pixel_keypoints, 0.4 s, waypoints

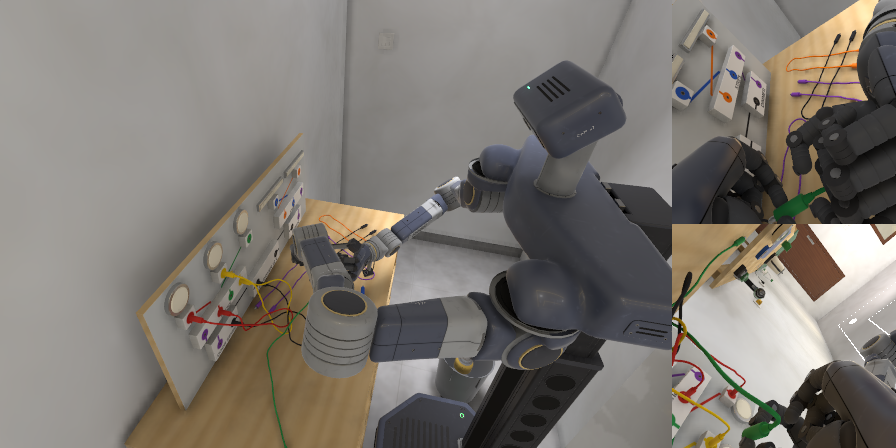R -37 114 959, -97 -10 -22, 11 59 -80, 12, tips 18 28 107, 18 66 108, 6 43 74, -10 40 66, -21 39 60. L -67 135 972, -7 81 59, 12 59 -80, 2, tips 18 -34 106, 19 -57 107, 6 -45 62, -10 -43 56, -22 -42 51. Base. Camera 878, 2 -80 -59

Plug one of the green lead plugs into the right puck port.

R522575508481561499481571506t500500500i500499500m500501500r500500501l501500500 L476521500475575503474571497t501496498i501505497m500501501r500501500l500500500 B500500500
